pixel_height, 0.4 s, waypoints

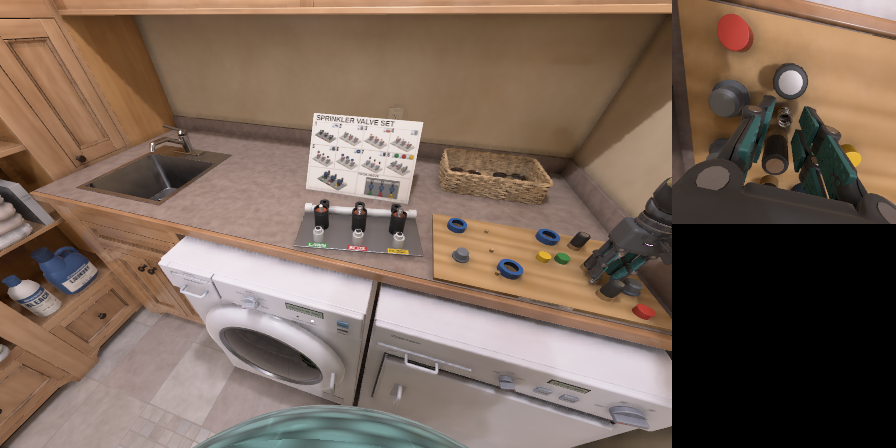R 693 499 406, -1 100 0, -92 -1 40, 31. Base. Camera 558, 0 65 76, 100 0 0

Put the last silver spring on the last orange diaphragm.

R599274039500500500500 B500500500
